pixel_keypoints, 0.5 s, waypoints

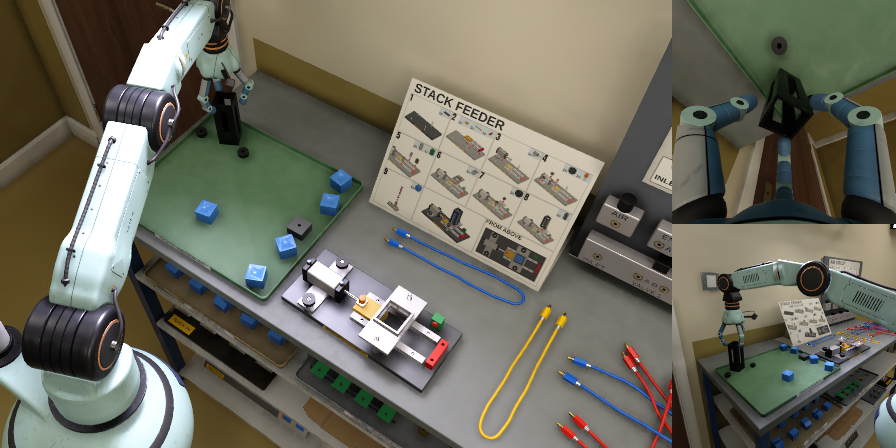R -259 -292 1560, 0 60 80, -99 -9 7, 68, tips 0 -42 146, 36 21 146, -36 21 146. Base. Camera 2104, -1 -60 -80

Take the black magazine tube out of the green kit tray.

R381253503406316503372312503t500505500i495497500m505497500
